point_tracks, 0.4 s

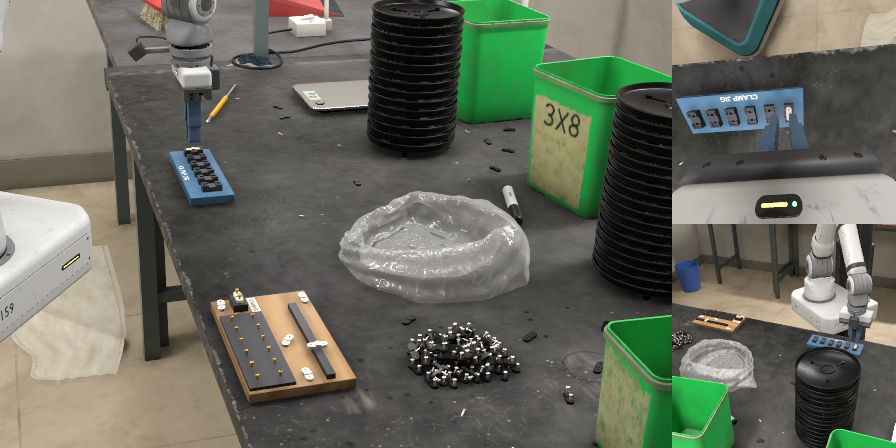R -241 -154 1680, -3 91 41, -31 -40 86, 14. Camera 1385, 3 -91 -42
0: (190.0, 62.6, 1.631)
1: (194.1, 135.2, 1.665)
2: (190.4, 128.8, 1.695)

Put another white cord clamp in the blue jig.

0: (202.3, 61.2, 1.542)
1: (206.3, 138.0, 1.576)
2: (202.4, 131.1, 1.606)
